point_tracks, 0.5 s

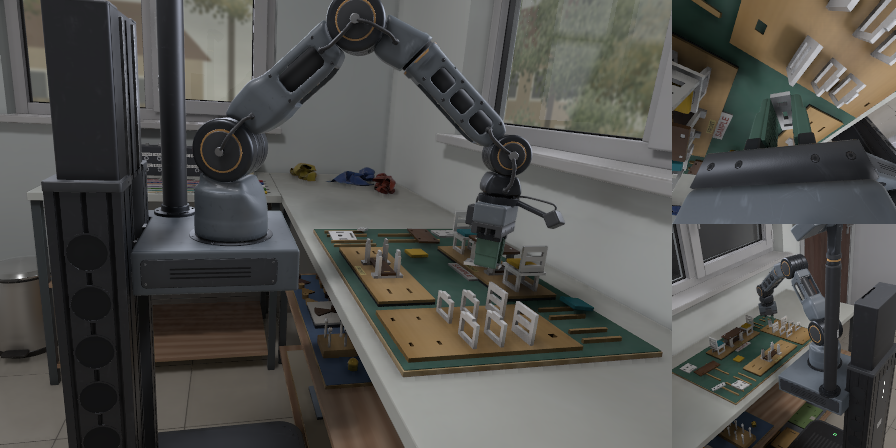R 276 63 857, -10 97 20, -55 12 -83, 20. Base. Camera 372, 6 -96 -26
0: (498.4, 192.5, 0.832)
1: (490.1, 255.8, 0.873)
2: (484.0, 259.7, 0.840)
base: (0.000, 0.000, 0.000)

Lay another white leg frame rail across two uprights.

0: (457.0, 182.9, 0.872)
1: (445.0, 243.8, 0.908)
2: (445.1, 246.3, 0.888)
